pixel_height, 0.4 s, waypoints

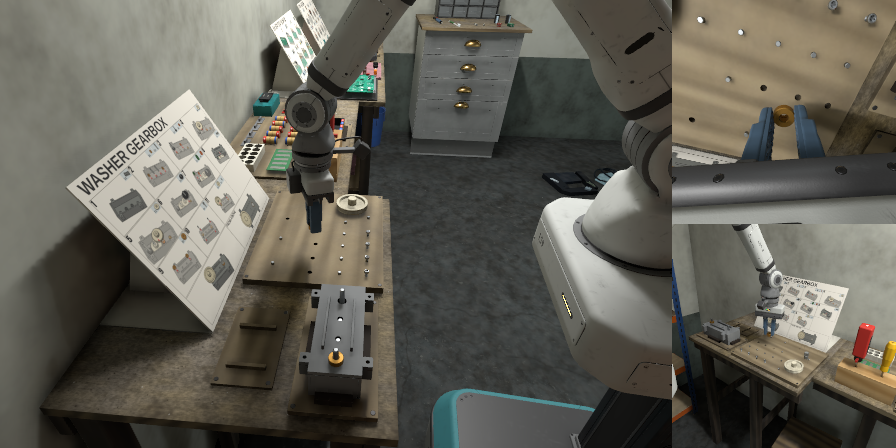R -38 444 648, 0 100 1, 28 1 -96, 19. Base. Camera 517, 1 57 82, 100 -1 0

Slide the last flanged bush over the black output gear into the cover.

R335259099499533500494 B500500500
